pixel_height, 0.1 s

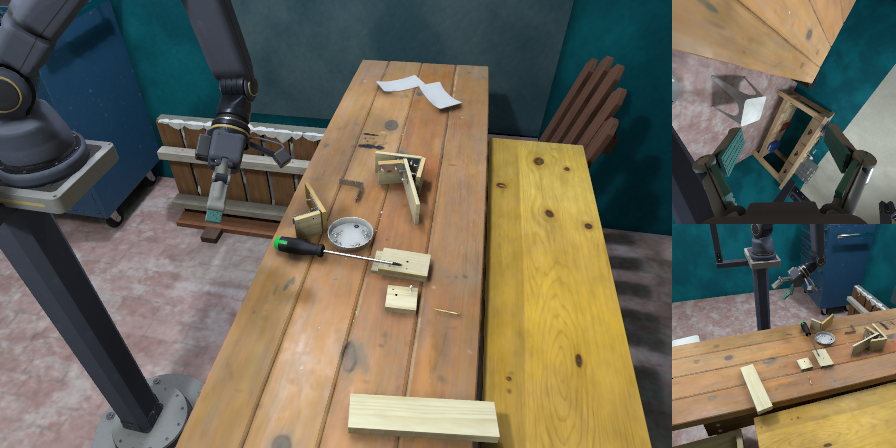R -217 502 591, -16 58 -80, 31 -74 -60, 96. Camera 668, -3 66 75, 100 5 0

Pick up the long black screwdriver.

R223223168478455529500
